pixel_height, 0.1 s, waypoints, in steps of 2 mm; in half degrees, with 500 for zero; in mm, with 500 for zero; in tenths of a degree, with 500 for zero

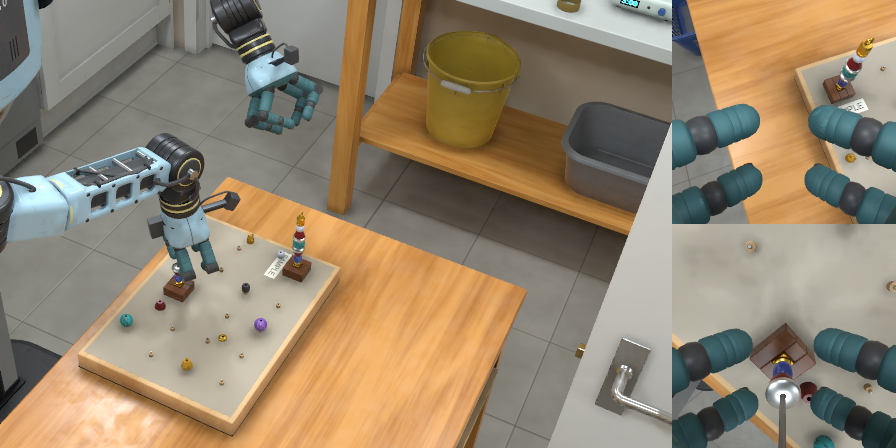R -138 1123 1127, 9 99 4, 42 0 -91, 28, tips 19 -22 109, 19 22 109, -19 22 109, -19 -22 109. L 17 982 1315, 50 71 -50, -71 0 -70, 22, tips 19 19 109, 19 -19 109, -19 -19 109, -19 19 109. Base. Camera 2086, 6 67 74, 100 -8 0

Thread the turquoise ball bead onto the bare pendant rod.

R186233519500501499501t500500500i500501500m500500500r500500500 L296130552499500500501t500500500i500500500m500501500r500500500 B500500500
